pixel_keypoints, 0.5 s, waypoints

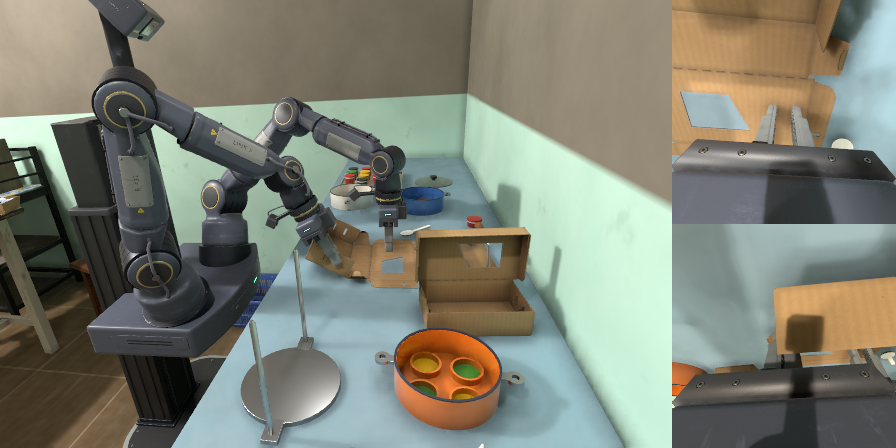R 0 79 883, 50 82 27, 13 -38 92, 1. L 140 55 1021, 6 93 37, 14 -38 92, 18. Base. Camera 457, -6 -92 -38

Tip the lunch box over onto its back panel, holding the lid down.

R520477476513552498514548491 L551467502552526505552537498 B500500500
